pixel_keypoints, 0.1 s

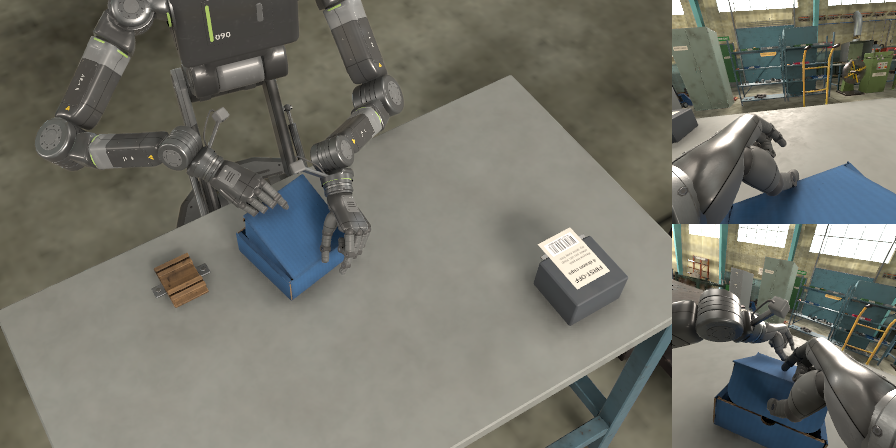R -126 -49 1896, 60 45 66, 60 29 -74, 31, tips 15 14 125, 15 76 126, 7 43 74, -9 40 65, -22 40 59. L -3 76 1852, -25 93 25, -62 -36 70, 24, tips 16 -21 124, 15 -76 126, 6 -43 74, -10 -41 66, -21 -39 59. Base. Camera 1634, -1 -58 -81

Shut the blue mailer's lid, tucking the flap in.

R400426505438467496446472500t499505499i500500499m500500500r499501501l500500500 L513473501490547502505562499t499507501i500500500m500500500r500500500l500500500 B500500500
